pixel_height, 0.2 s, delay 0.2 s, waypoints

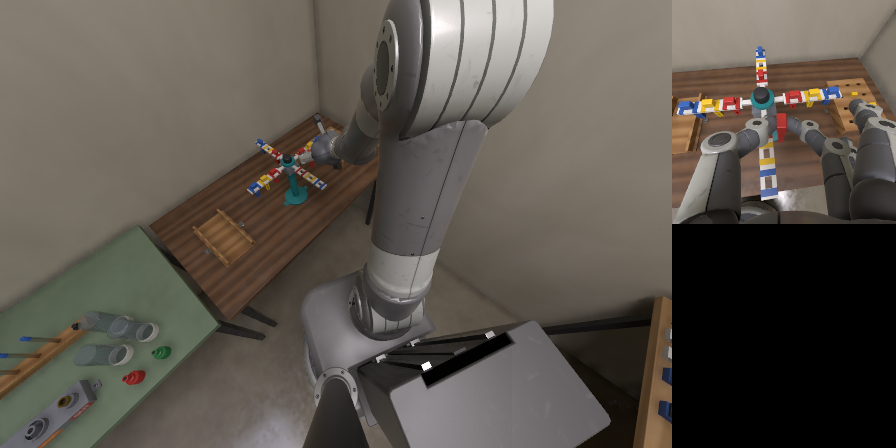R -87 560 624, -52 62 59, 77 3 64, 8, tips 0 -20 175, 30 94 177, 0 11 178, -30 94 176. Base. Camera 868, 0 86 50, 100 0 0

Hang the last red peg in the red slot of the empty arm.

R303151314510490509492t500514495i500501500m500477489r500500500 B500500499
